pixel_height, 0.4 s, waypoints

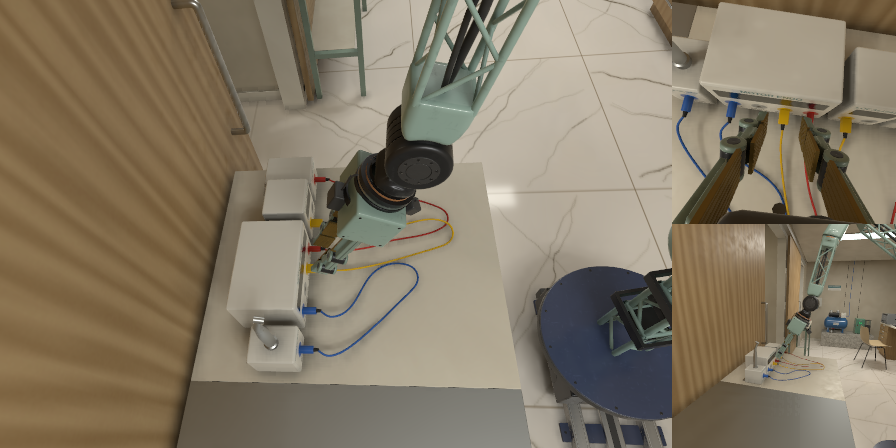R -103 709 369, -48 88 2, 5 0 100, 46. Base. Camera 818, -10 85 52, 99 11 0

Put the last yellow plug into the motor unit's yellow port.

R345233179500500499500 B500500500
